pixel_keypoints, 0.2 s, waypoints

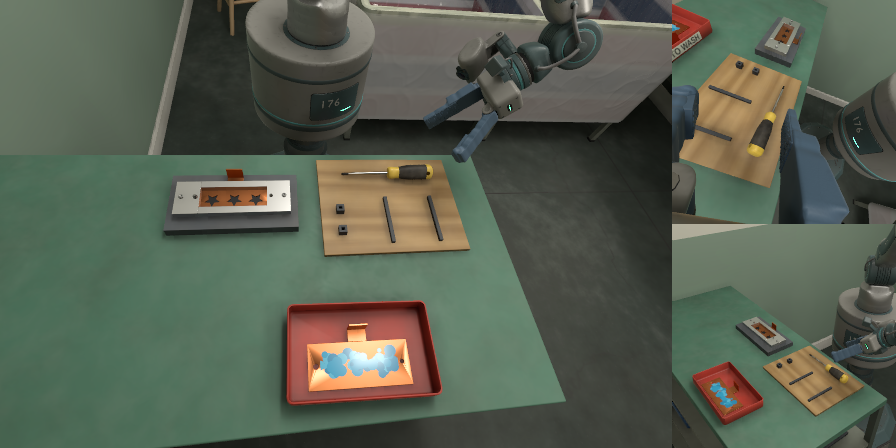R 191 -201 683, -81 43 40, -20 -85 49, 90. Base. Camera 604, 11 -52 -85

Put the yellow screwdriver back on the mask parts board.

R658289484607375492589316493 B500500500
